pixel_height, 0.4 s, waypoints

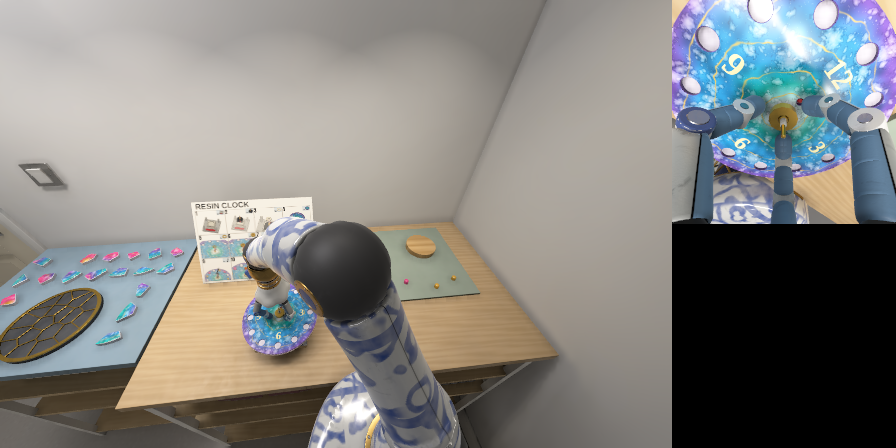R -167 619 346, 0 100 1, 90 -1 44, 39, tips 0 -28 147, 24 13 147, -24 13 147. Base. Camera 705, 0 64 77, 100 0 0

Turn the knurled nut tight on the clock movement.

R278310086500473500497t500501500i500500500m501500500 B500500500
